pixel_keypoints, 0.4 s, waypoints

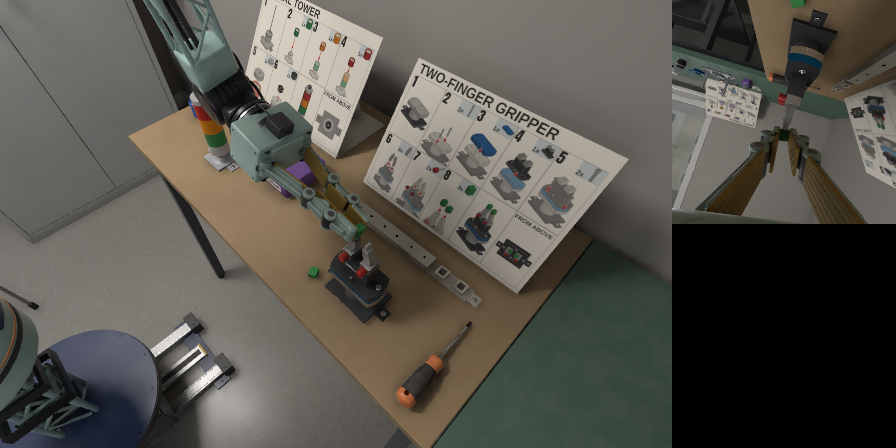R 22 -4 605, 67 69 -26, 70 -48 52, 17. Base. Camera 687, -1 -60 -80

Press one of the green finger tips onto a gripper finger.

R462432521506502514514493497 B499500500
